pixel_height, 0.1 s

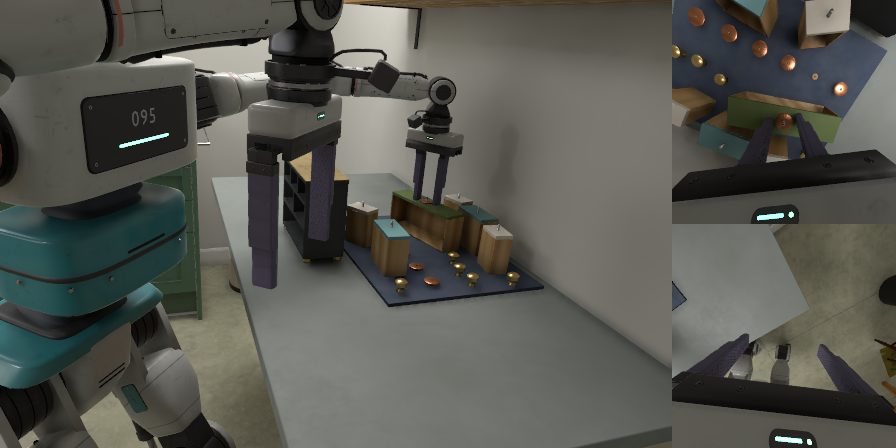R -32 237 528, 0 100 0, -36 0 -93, 128. L 249 385 1219, 0 100 -1, -78 0 63, 43. Base. Camera 497, 2 36 93, 100 -6 0

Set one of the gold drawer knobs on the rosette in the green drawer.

L428189132500496500494
